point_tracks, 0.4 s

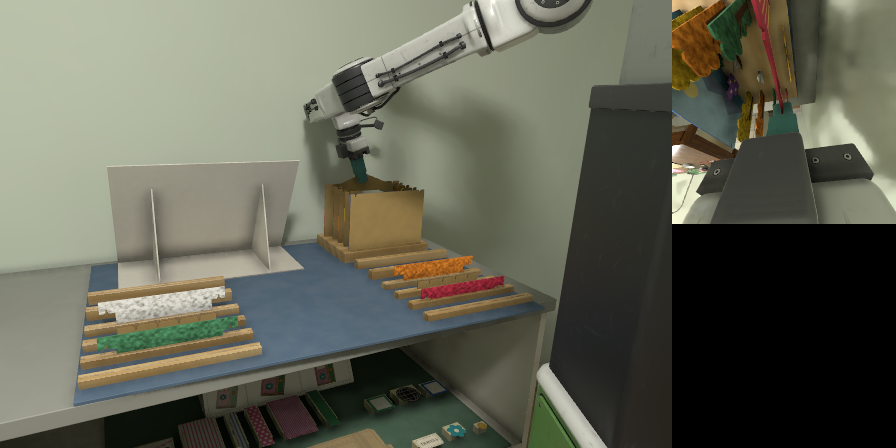R 74 -131 1372, 27 88 38, -42 -25 87, 1. Base. Camera 427, 3 -96 -26
0: (349.9, 137.5, 1.326)
1: (362.5, 177.9, 1.362)
2: (359.0, 176.7, 1.381)
base: (0.000, 0.000, 0.000)

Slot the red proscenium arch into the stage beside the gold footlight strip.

0: (350.2, 137.7, 1.325)
1: (363.5, 178.4, 1.357)
2: (358.3, 176.5, 1.385)
